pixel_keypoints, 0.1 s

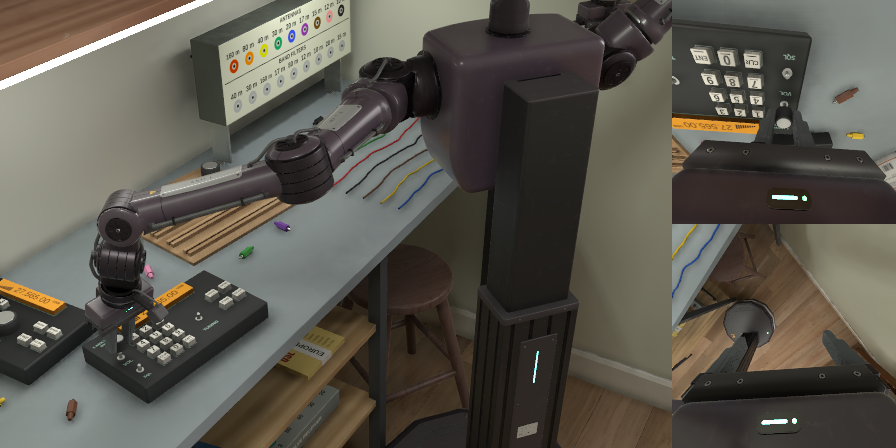R 603 -393 1929, 3 85 53, 95 -19 25, 110. L -384 207 1481, -18 73 66, -64 42 -64, 24. Base. Camera 1038, -3 -85 -53

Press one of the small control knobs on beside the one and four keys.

R766168500734251500783239500 L285605501279676506288668495 B500500500
